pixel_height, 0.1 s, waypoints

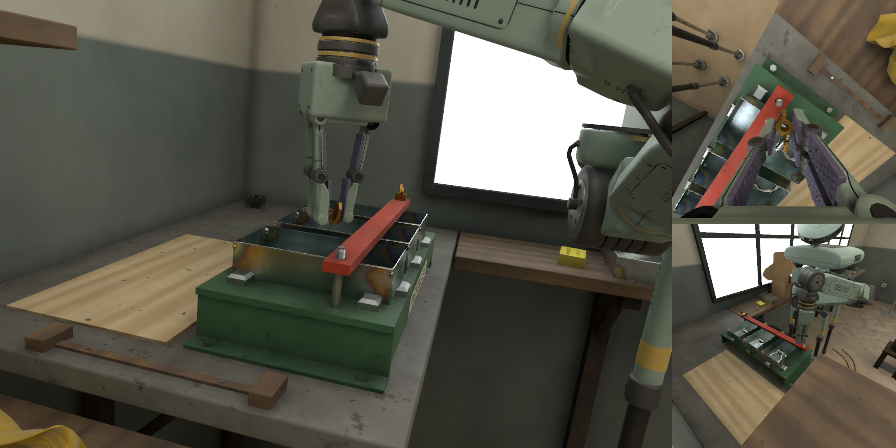R 7 111 572, -1 100 1, -94 0 -33, 19. Base. Camera 289, 2 23 97, 100 -9 0

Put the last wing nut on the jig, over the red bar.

R333212171499497500489 B500500500
